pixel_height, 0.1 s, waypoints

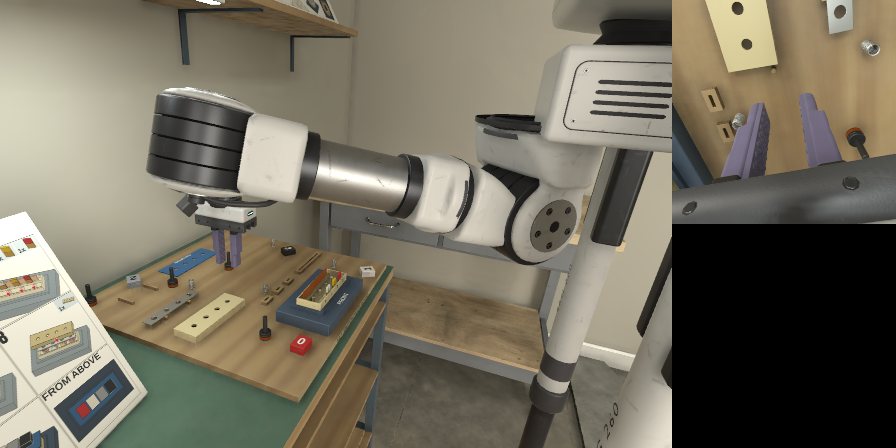R -202 355 707, 0 100 0, -93 0 36, 26. Base. Camera 450, 2 36 93, 100 -5 0

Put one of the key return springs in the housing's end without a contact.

R202255094500495500500 B500500500
